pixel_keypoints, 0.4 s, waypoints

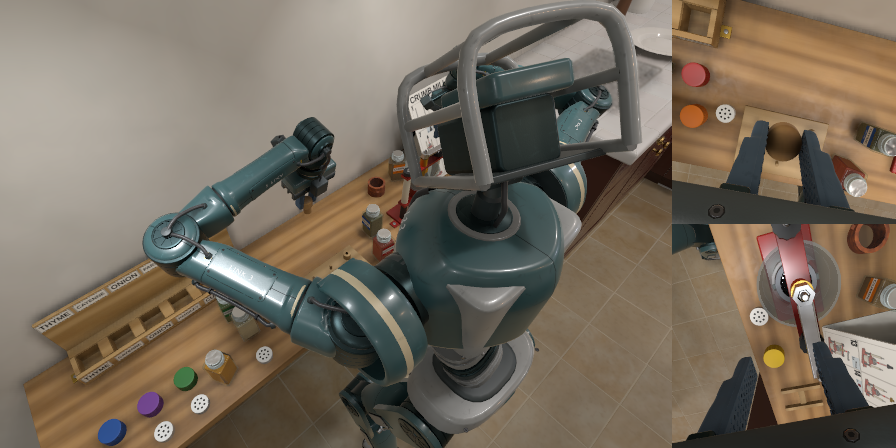R 295 -230 1016, 4 65 76, -63 -57 52, 48. L -70 -56 884, -13 49 86, 76 -51 41, 27. Base. Camera 905, -4 -65 -76

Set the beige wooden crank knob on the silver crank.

R617310500 L535351542531398535519409540 B500500500
